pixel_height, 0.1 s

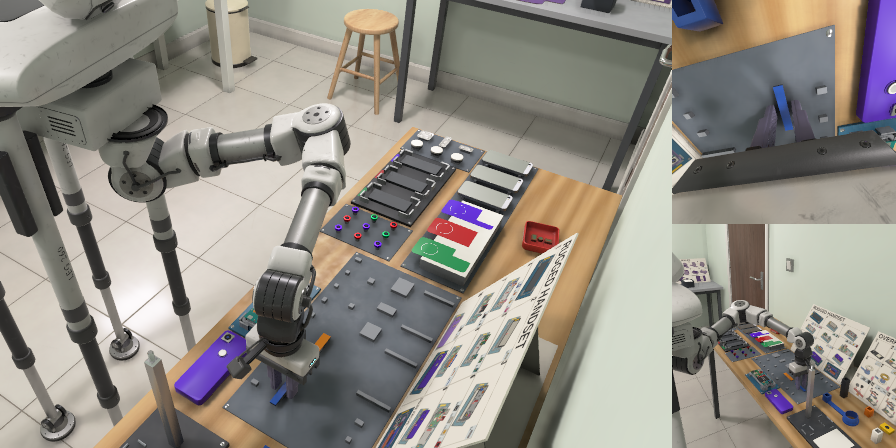R -61 849 566, 0 100 0, -85 0 52, 22. Base. Camera 870, 2 65 76, 100 -3 0

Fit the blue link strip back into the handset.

R283384021500500500478 B500500500
